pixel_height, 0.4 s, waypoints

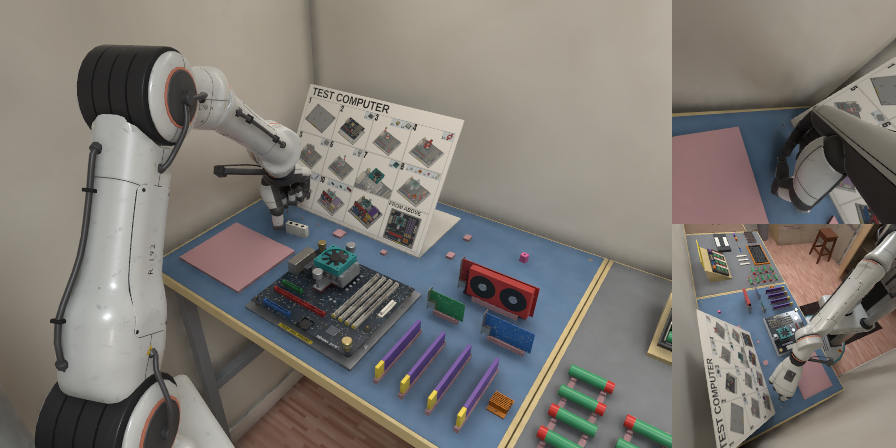R -158 655 991, -1 100 0, -3 0 100, 2, tips 24 49 155, 25 82 157, 9 62 95, -14 59 85, -31 58 76. Base. Camera 667, -2 56 83, 100 4 0

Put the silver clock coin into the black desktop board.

R279209059500496499498t500503499i500498499m500500500r500500501l501500501 B500500500
